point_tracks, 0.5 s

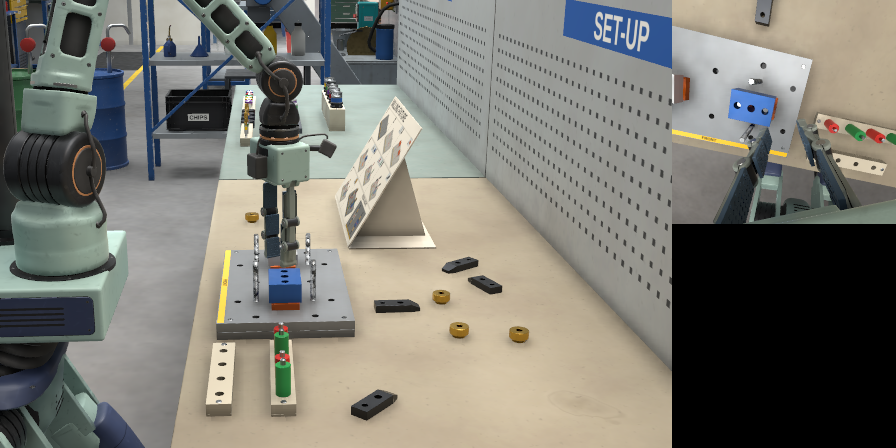R -92 41 1515, -1 95 30, 54 26 -80, 42. Base. Camera 630, 1 -96 -29
0: (278.6, 177.6, 1.479)
1: (270.0, 242.8, 1.540)
2: (288.3, 253.4, 1.490)
base: (0.000, 0.000, 0.000)

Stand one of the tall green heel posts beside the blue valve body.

0: (278.4, 205.0, 1.372)
1: (265.1, 275.3, 1.427)
2: (292.7, 285.5, 1.386)
